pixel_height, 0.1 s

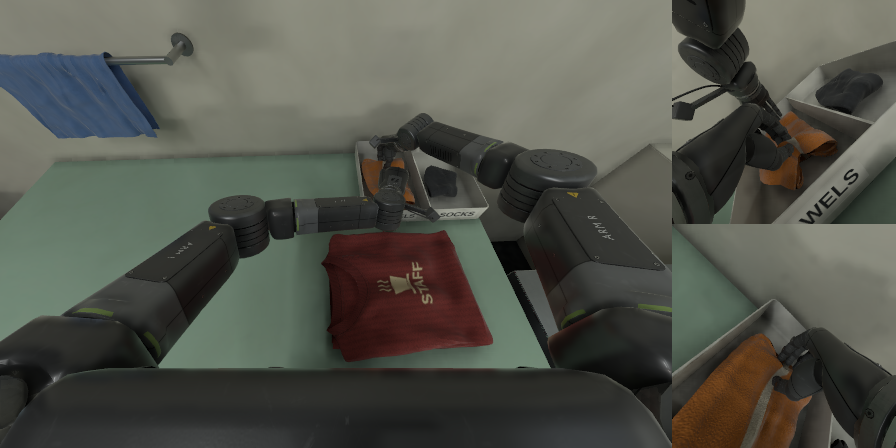R 168 543 613, 0 100 3, -22 -2 98, 27, tips 15 28 124, 21 69 126, 4 71 125, -12 65 122, -28 67 109. L 183 520 470, 15 88 46, -26 48 -83, 2, tips 17 -41 122, 20 -59 126, 5 -58 125, -13 -53 122, -28 -54 109. Base. Head 0 54. Camera 574, 0 84 55, 100 0 0

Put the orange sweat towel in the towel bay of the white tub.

R384156057500499500499t500499500i500499500m500499500r500500500l500500500 L394188054500500500498t501477489i500518493m500508496r500500500l500500500 B500500500 E500500
